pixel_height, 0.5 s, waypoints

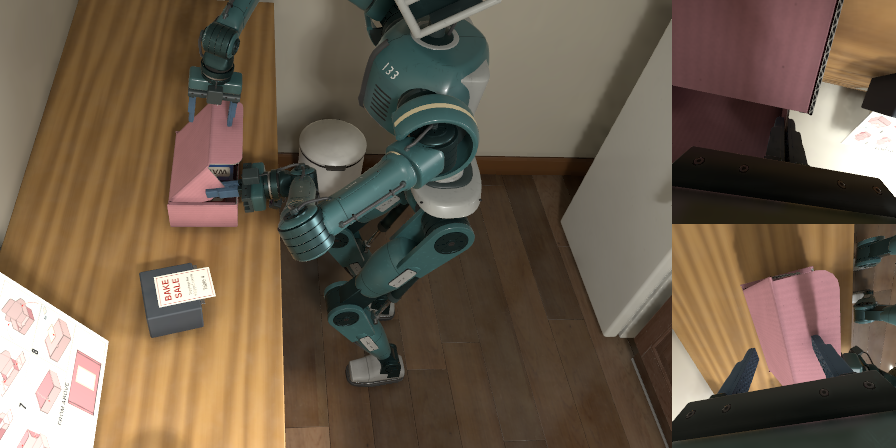R -187 1014 1143, -14 99 -1, 99 14 9, 74. L -174 1113 1010, -98 17 -6, 6 -1 -100, 2. Base. Camera 1227, 7 76 64, 100 -10 0

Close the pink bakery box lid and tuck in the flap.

R205132168500500499472 L210190116500500498498 B500500500
